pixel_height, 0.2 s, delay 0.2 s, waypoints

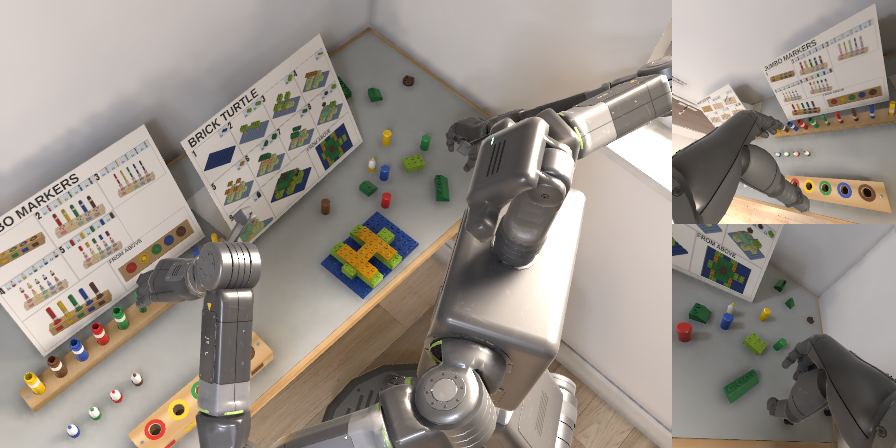R 331 1348 1036, -2 100 -3, -48 2 88, 31, tips 15 15 124, 15 78 125, 7 44 74, -10 40 66, -21 39 60. L -210 1119 555, 0 100 0, 95 0 -32, 96, tips 15 12 123, 21 -106 124, 4 -106 125, -13 -107 122, -28 -104 102. Base. Camera 1455, 3 85 53, 100 -4 0

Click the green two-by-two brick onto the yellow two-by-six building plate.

R477135096501569498499t500500500i500499500m500499500r500500500l499500500 L183296336500500500500 B500500500
